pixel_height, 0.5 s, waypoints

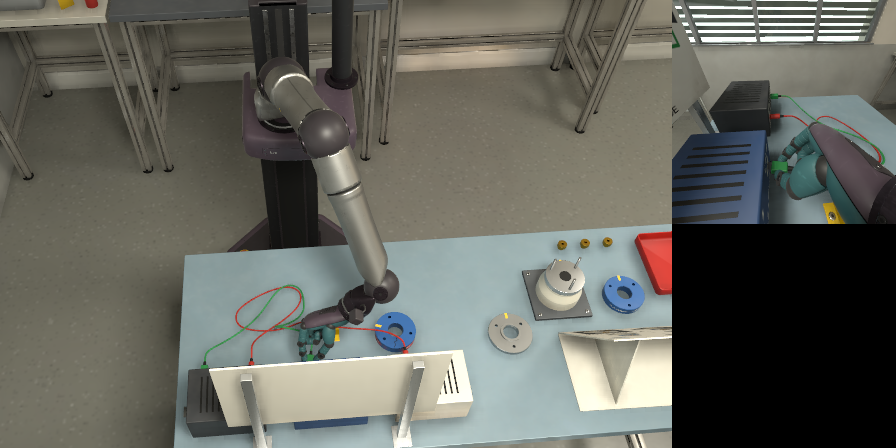R -47 1418 667, -19 81 -56, -96 -3 29, 2, tips 13 36 123, 16 60 126, 7 45 62, -10 43 55, -22 42 51. Base. Camera 1471, 0 81 59, 100 -1 0

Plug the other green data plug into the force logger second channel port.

R309362057502500500498t510525490i505470486m500499501r500500500l500500500 B500500500
